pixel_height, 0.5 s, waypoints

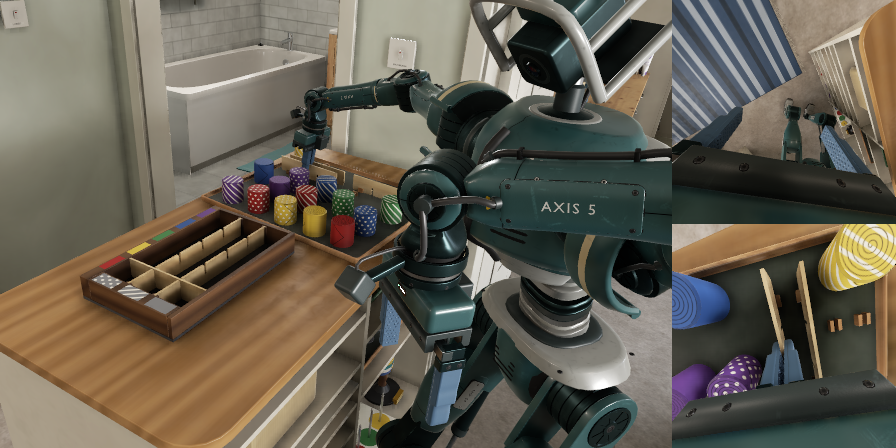R -49 615 1521, -12 99 9, 58 0 82, 3. L 104 407 456, 0 100 0, -31 0 95, 110. Base. Camera 659, 3 46 89, 100 -6 0

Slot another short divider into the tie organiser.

R302144124500500500497 L411369252 B500500500
